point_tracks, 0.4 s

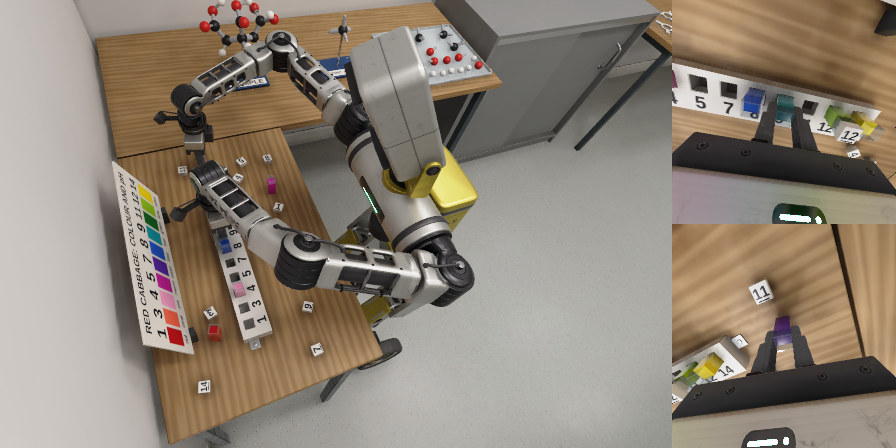R -389 -192 1126, -14 52 84, -13 -85 50, 21. L -296 11 997, -13 52 84, -39 -81 44, 21. Base. Camera 950, 13 -52 -84
0: (193.0, 126.0, 1.024)
1: (199.7, 162.0, 1.115)
2: (200.3, 151.0, 1.136)
10: (213.1, 200.7, 0.896)
11: (217.2, 220.8, 1.006)
12: (221.3, 234.0, 0.988)
base: (0.000, 0.000, 0.000)

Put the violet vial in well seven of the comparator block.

0: (193.1, 126.8, 1.027)
1: (199.9, 162.1, 1.119)
2: (200.4, 152.1, 1.138)
10: (213.6, 202.4, 0.902)
11: (216.8, 219.9, 1.016)
12: (222.4, 237.8, 0.991)
